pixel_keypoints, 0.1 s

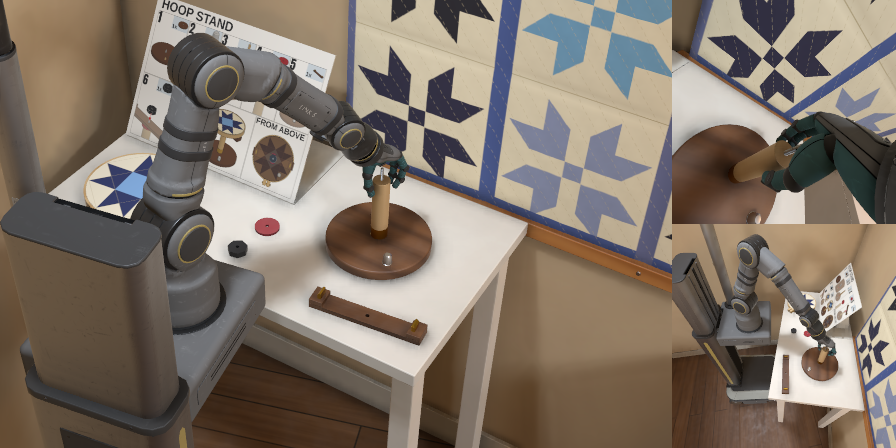R 83 -68 2012, -1 75 66, 79 -40 47, 37, tips 12 15 105, 20 64 105, 5 64 105. Base. Camera 1425, 1 -75 -66

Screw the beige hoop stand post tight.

R547361499536452498555429501t500500500i500499500m500500500
